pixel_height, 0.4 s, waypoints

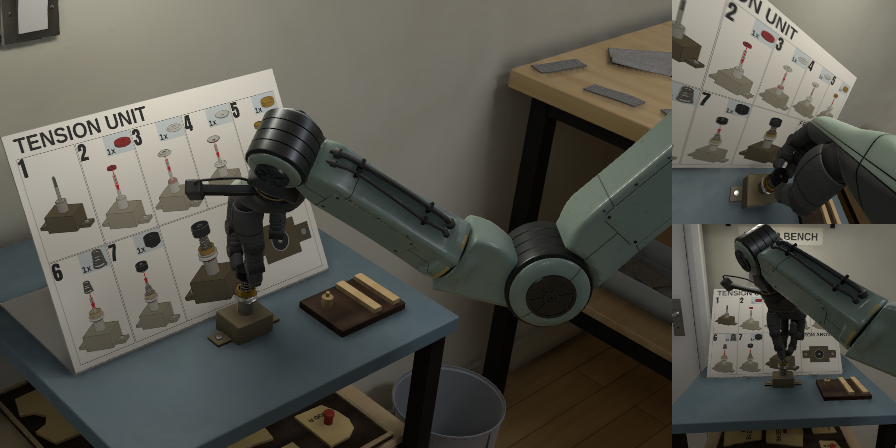R -55 749 1200, 0 100 1, -16 -1 99, 15, tips 13 38 147, 32 72 149, 8 71 149, -13 51 68. Base. Camera 850, 4 49 87, 100 -8 0

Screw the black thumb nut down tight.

R247265101500501500503t501498500i500502500m500502500r500499501
